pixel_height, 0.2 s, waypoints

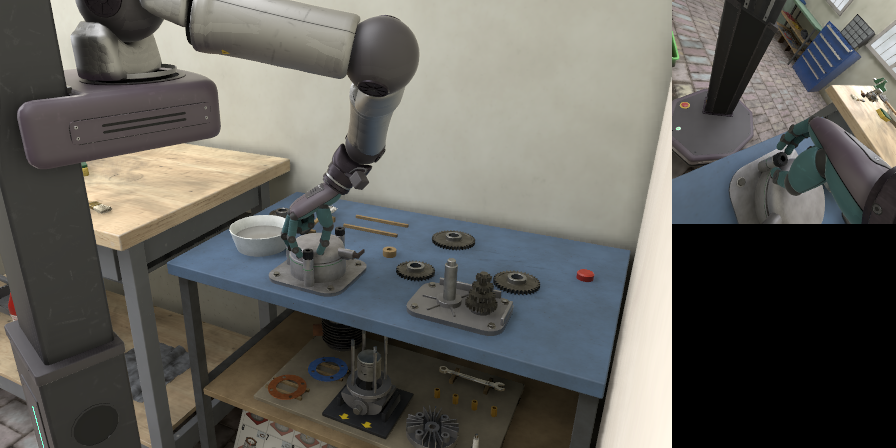R -59 483 1039, 0 100 1, -99 0 -12, 28, tips 16 26 124, 23 68 125, 5 70 125, -10 41 58, -22 41 52. Base. Camera 572, -1 38 92, 100 1 0

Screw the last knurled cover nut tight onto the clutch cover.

R309248090500395499500t500499500i501499500m501498500r500499507l501499507 B500500500
